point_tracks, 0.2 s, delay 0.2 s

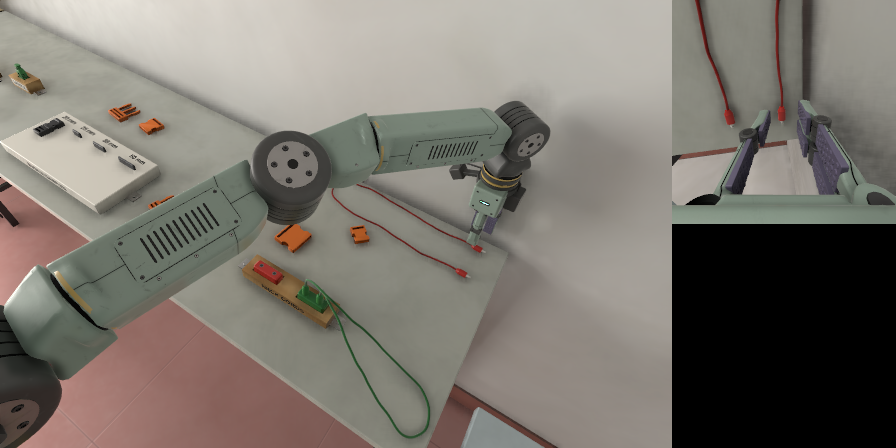R 289 13 774, 5 63 78, 61 -63 47, 34. Base. Camera 627, 7 -65 -75
0: (493.8, 187.7, 0.681)
1: (471.9, 237.9, 0.762)
2: (483.6, 220.8, 0.787)
base: (0.000, 0.000, 0.000)

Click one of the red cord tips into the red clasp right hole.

0: (491.6, 191.8, 0.689)
1: (470.8, 239.7, 0.771)
2: (481.1, 224.9, 0.793)
